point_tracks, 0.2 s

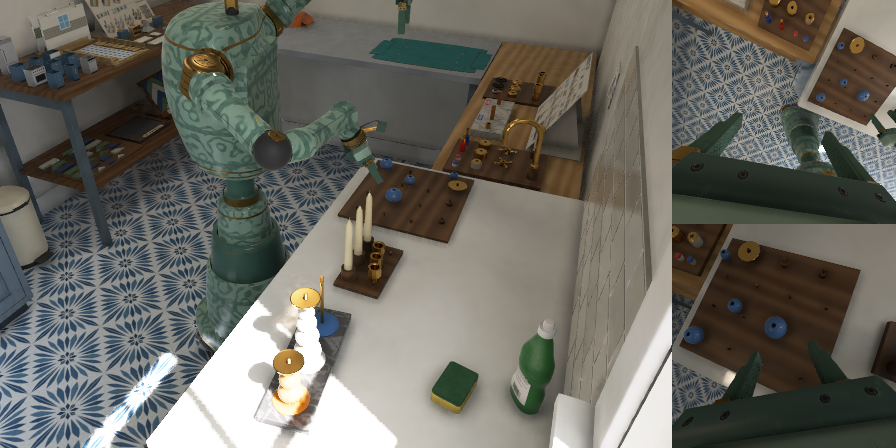R 116 -150 1609, 49 66 58, 17 57 -80, 64. L 216 -635 1757, 1 81 58, -23 57 -79, 110. Base. Camera 945, 1 -81 -59
0: (355.6, 141.0, 1.540)
1: (371.4, 164.4, 1.643)
2: (378.1, 178.9, 1.576)
10: (405.5, -16.5, 1.687)
11: (400.0, 29.6, 1.705)
12: (405.5, 18.0, 1.808)
base: (0.000, 0.000, 0.000)

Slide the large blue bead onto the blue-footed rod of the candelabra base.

0: (358.6, 139.3, 1.557)
1: (374.0, 162.1, 1.661)
2: (381.1, 176.5, 1.594)
10: (405.4, -16.5, 1.686)
11: (399.9, 29.6, 1.705)
12: (405.4, 18.0, 1.808)
